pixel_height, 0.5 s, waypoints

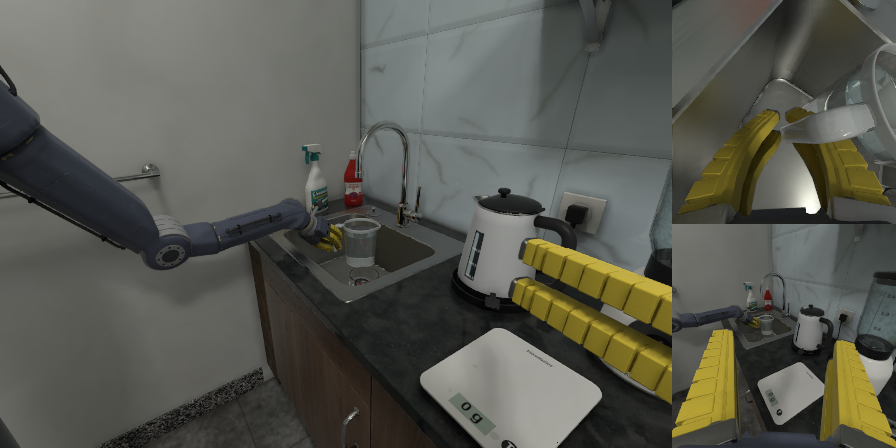R 200 122 190, 1 7 100, 100 8 -2, 110. L -14 484 965, 56 70 45, 83 -40 -40, 8. Camera 572, -1 39 92, 100 3 0

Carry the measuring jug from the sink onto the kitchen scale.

R619269451500500500501 L335239115499500496493
